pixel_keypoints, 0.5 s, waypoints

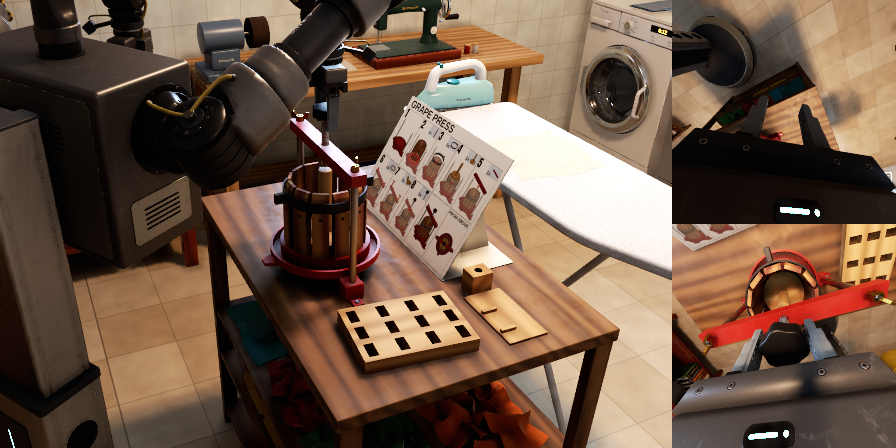R -19 -210 1436, 0 87 50, 36 46 -81, 55. L -448 -306 1597, -1 87 50, 28 -48 83, 44. Base. Camera 1681, 1 -87 -50

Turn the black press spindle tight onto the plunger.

R487258499499339491474351507 L293216499 B500500500
